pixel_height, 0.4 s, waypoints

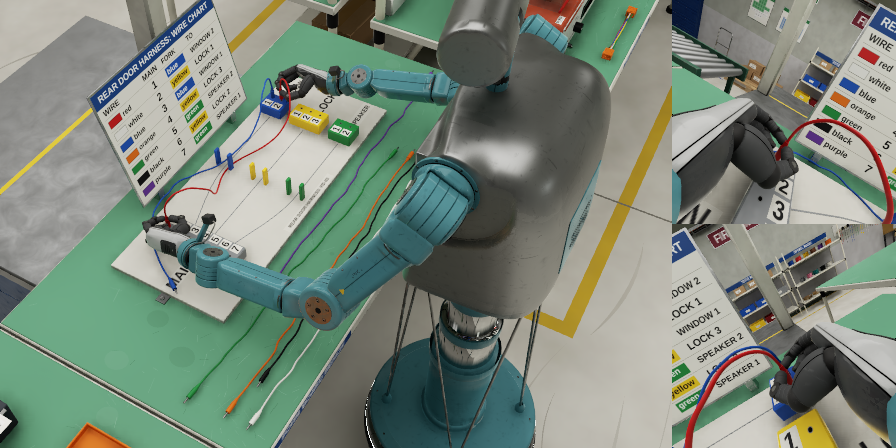R -157 1374 1585, -86 34 -38, -41 -1 91, 0, tips 18 36 107, 19 56 109, 7 43 74. L -382 1375 1174, -10 34 93, 99 1 10, 0, tips 18 -36 107, 19 -56 108, 6 -43 74. Base. Camera 1443, -1 77 64, 100 1 0

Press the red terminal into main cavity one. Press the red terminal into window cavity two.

R277095060500500500500t502515489i503485489m500500497 L168218059t502484489i503515490m500500497 B499500500
